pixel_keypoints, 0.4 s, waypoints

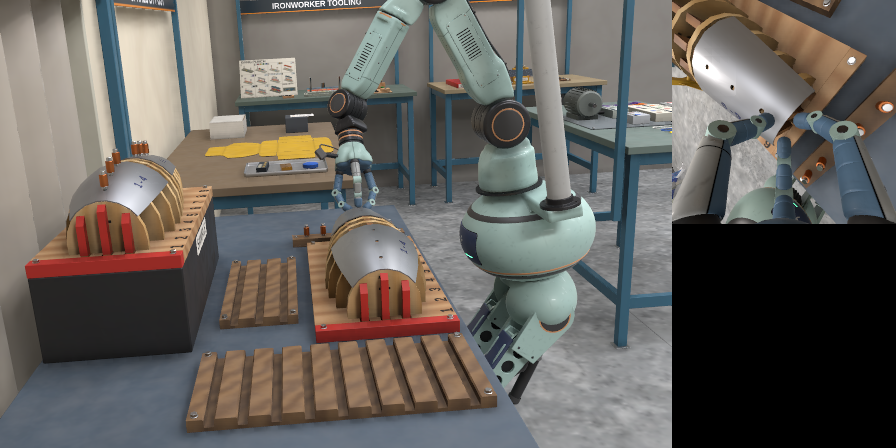R 49 -44 1606, 9 95 -31, -3 32 95, 27, tips 0 -21 146, 18 11 146, -18 11 146. Base. Camera 517, -5 -96 -28

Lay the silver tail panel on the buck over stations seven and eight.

R516399483522467484521476480t500500500i500499500m500500500 B500500500
